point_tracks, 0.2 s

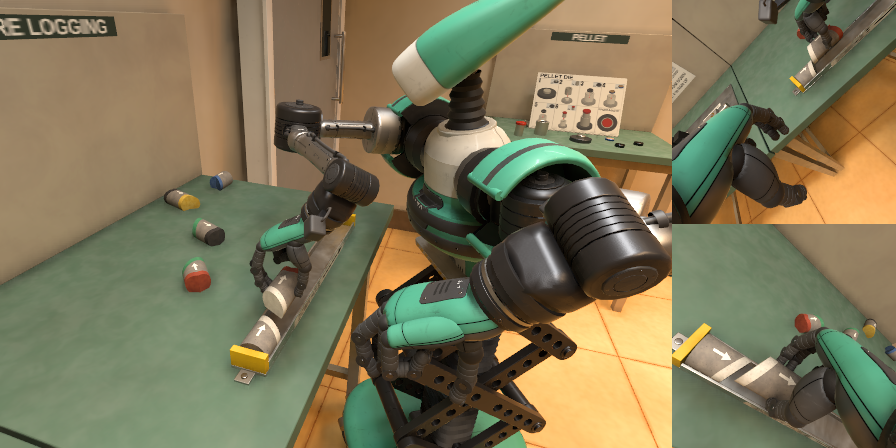R -90 104 678, -4 89 46, -96 -17 24, 41, tips 15 19 124, 24 74 126, 6 74 126, -10 43 56, -22 42 51. L 81 152 408, -4 89 46, 89 23 -38, 68, tips 15 -5 125, 24 -88 126, 6 -89 125, -10 -40 66, -22 -39 59. Base. Camera 478, 4 -89 -45
0: (279.3, 221.2, 0.622)
1: (298.1, 288.9, 0.670)
2: (264.4, 281.5, 0.685)
3: (0.015, 0.019, 0.124)
4: (0.024, 0.074, 0.126)
5: (0.006, 0.074, 0.126)
6: (-0.010, 0.043, 0.056)
7: (-0.022, 0.042, 0.051)
10: (432.7, 274.7, 0.353)
11: (459.6, 391.1, 0.391)
12: (374.5, 358.2, 0.425)
13: (0.015, -0.005, 0.125)
14: (0.024, -0.088, 0.126)
15: (0.006, -0.089, 0.125)
16: (-0.010, -0.040, 0.066)
17: (-0.022, -0.039, 0.059)
base: (0.000, 0.000, 0.000)

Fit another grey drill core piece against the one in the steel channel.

0: (276.8, 221.6, 0.619)
1: (291.7, 288.6, 0.669)
2: (266.1, 282.9, 0.680)
3: (0.017, 0.048, 0.116)
4: (0.022, 0.059, 0.122)
5: (0.006, 0.059, 0.121)
6: (-0.011, 0.043, 0.056)
7: (-0.021, 0.041, 0.052)
10: (432.8, 274.3, 0.353)
11: (459.8, 390.8, 0.391)
12: (374.6, 357.8, 0.425)
13: (0.015, -0.005, 0.124)
15: (0.006, -0.088, 0.125)
17: (-0.021, -0.039, 0.059)
